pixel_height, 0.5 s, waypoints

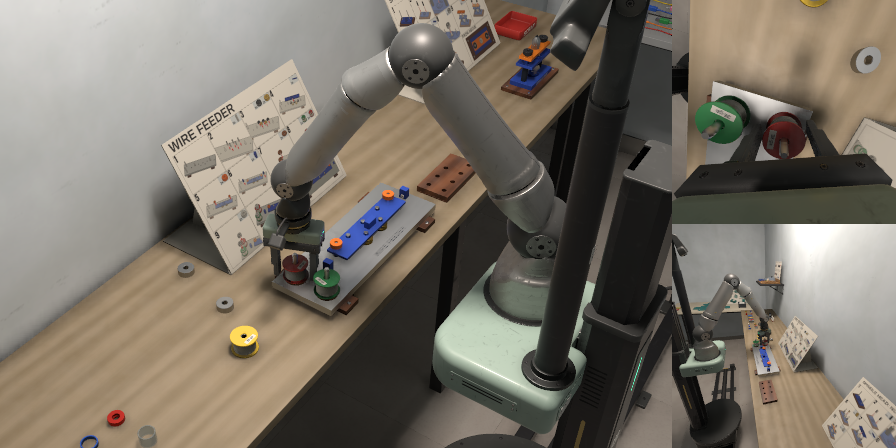R -83 1151 1276, 0 100 0, -98 0 21, 62. Base. Camera 1201, 0 63 78, 100 0 0

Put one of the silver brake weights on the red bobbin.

R289250104
